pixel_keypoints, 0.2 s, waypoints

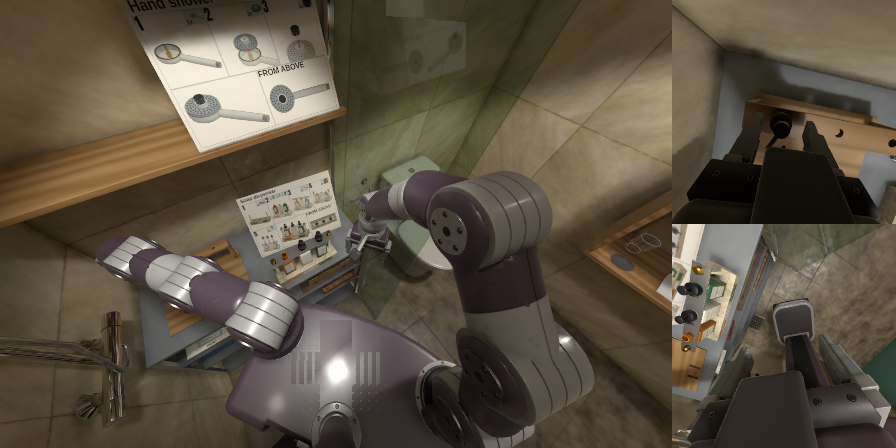R 91 89 686, 0 58 81, 94 28 -20, 94. L -690 169 865, -17 34 92, 84 -45 32, 58. Base. Camera 964, 0 -58 -81

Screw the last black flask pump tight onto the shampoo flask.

R533509500 L305558516329563507319570521 B500500500
